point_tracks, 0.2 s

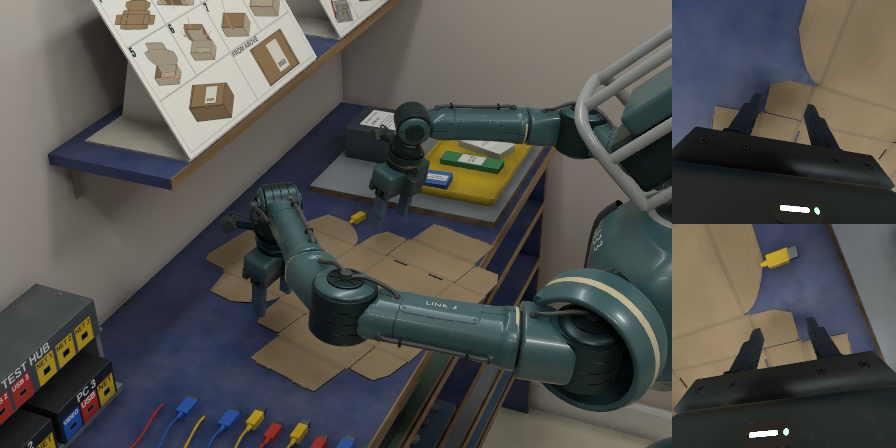R 102 -15 1909, -16 78 60, 70 -34 63, 60. L -106 124 1695, -8 75 66, 58 -50 64, 60. Base. Camera 1851, -4 -85 -52
0: (401.5, 163.1, 1.837)
1: (374.6, 222.1, 1.884)
2: (402.9, 207.9, 1.934)
10: (275.0, 244.1, 1.616)
11: (286.5, 283.7, 1.720)
12: (256.7, 309.7, 1.669)
base: (0.000, 0.000, 0.000)

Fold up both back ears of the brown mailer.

0: (401.3, 163.4, 1.837)
1: (374.3, 222.2, 1.884)
2: (402.6, 208.1, 1.934)
10: (274.8, 244.4, 1.616)
11: (286.2, 284.0, 1.721)
12: (256.4, 310.0, 1.669)
